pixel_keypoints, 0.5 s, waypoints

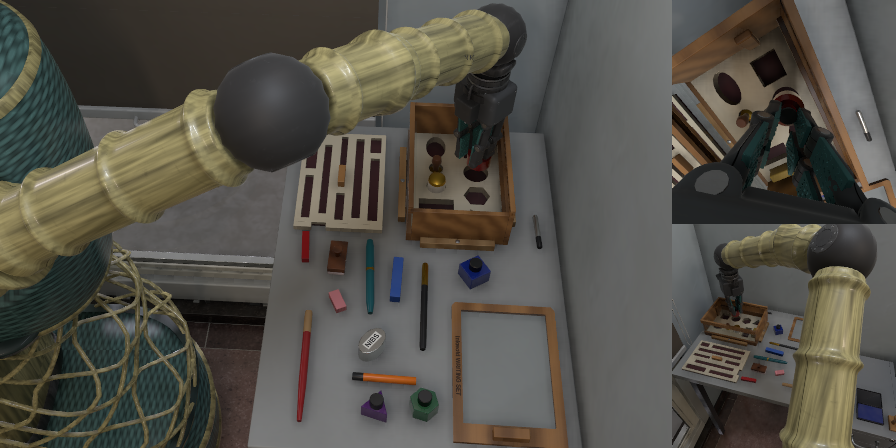R 229 -125 1346, 1 62 78, 66 58 -48, 18. Camera 1074, -1 -62 -78

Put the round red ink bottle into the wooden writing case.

R645313509632389505640398511
